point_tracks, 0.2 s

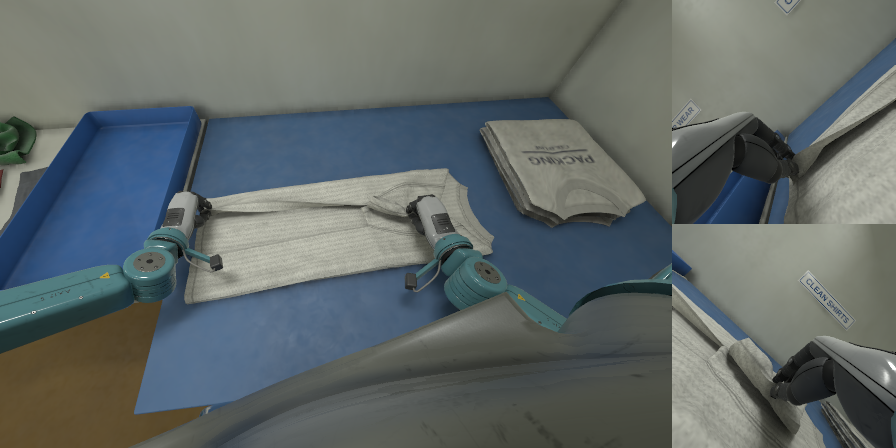R 177 -25 580, -8 -10 99, -10 -99 -11, 0, tips 16 40 125, 22 53 126, 4 48 126. L -311 -34 601, -7 -6 100, 10 99 7, 0, tips 17 -39 125, 22 -53 126, 3 -48 126. Base. Head -20 58. Camera 529, 0 -53 -85
0: (437.1, 216.1, 0.461)
1: (412.4, 216.4, 0.581)
2: (411.8, 207.8, 0.579)
3: (0.016, 0.040, 0.125)
4: (0.022, 0.053, 0.126)
5: (0.004, 0.048, 0.126)
10: (176.4, 209.2, 0.481)
11: (204.9, 213.0, 0.602)
12: (203.8, 204.6, 0.600)
13: (0.017, -0.039, 0.125)
14: (0.022, -0.053, 0.126)
15: (0.003, -0.048, 0.126)
base: (0.000, 0.000, 0.000)
head: (-0.348, 1.011)

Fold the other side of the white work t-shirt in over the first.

0: (437.3, 216.8, 0.462)
1: (412.6, 217.0, 0.582)
2: (412.0, 208.4, 0.580)
3: (0.020, 0.081, 0.102)
4: (0.019, 0.027, 0.112)
5: (0.005, 0.034, 0.117)
10: (176.8, 209.7, 0.483)
11: (205.2, 213.3, 0.603)
12: (204.1, 205.0, 0.601)
13: (0.021, -0.079, 0.102)
14: (0.018, -0.025, 0.111)
15: (0.006, -0.033, 0.117)
